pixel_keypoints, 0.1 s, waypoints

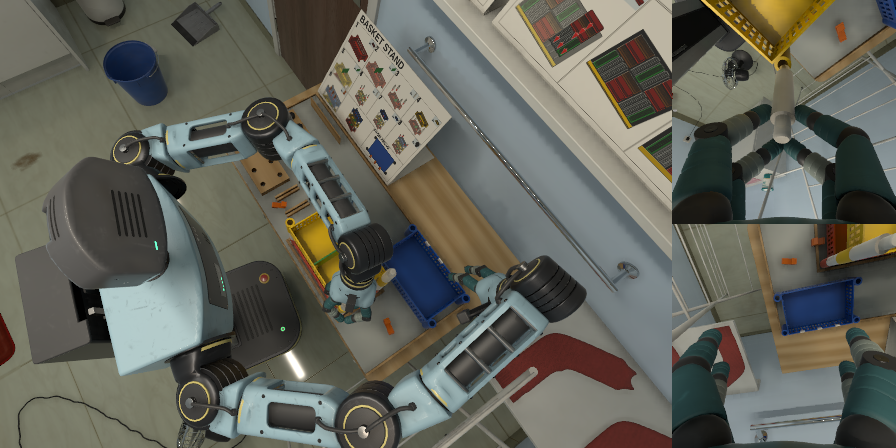R 272 154 696, -4 31 95, -39 -88 27, 112, tips 19 -66 131, 19 66 131, -19 66 131, -19 -66 131. L 21 177 743, -11 63 77, 98 21 -3, 17, tips 18 16 131, 19 -18 131, -19 -8 128, -19 7 128. Base. Camera 1066, 4 -31 -95

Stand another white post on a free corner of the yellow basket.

R671606500657667500624571500i500500500m500500500 L517581501513627501503624500t500494498i500511496m500503499r500497499 B500499500
